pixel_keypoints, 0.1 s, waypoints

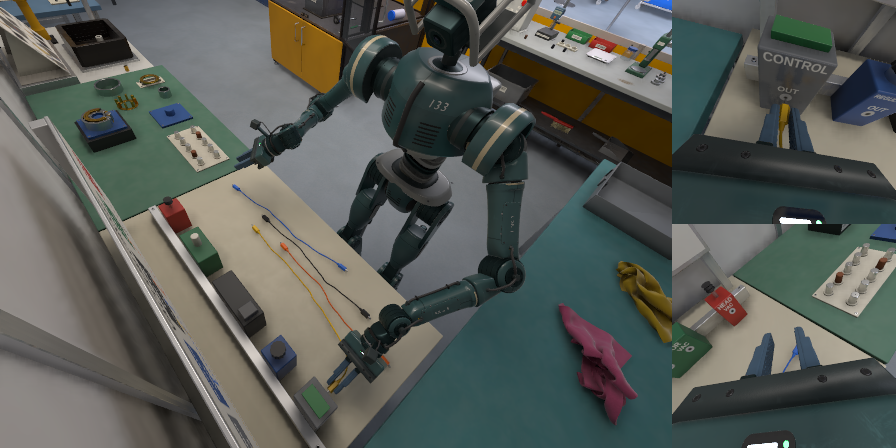R -329 -210 1023, -88 31 35, -3 -79 62, 30. L -1 382 716, -67 74 6, -66 -63 42, 15. Base. Camera 855, 10 -61 -79

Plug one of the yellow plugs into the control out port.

R432386501402414500405400500 L531685496494733492499745500 B500500500
